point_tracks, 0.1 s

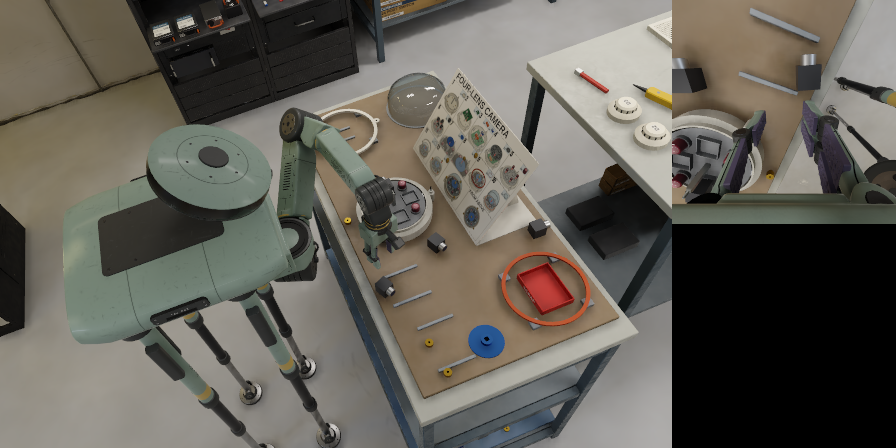R 121 78 1430, 14 58 80, -77 57 -28, 46. Base. Camera 1312, -14 -59 -80
0: (377.4, 226.4, 1.333)
1: (390.2, 245.1, 1.439)
2: (371.5, 259.9, 1.421)
base: (0.000, 0.000, 0.000)

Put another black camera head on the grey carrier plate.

0: (377.5, 243.8, 1.319)
1: (389.9, 261.4, 1.426)
2: (371.9, 277.3, 1.405)
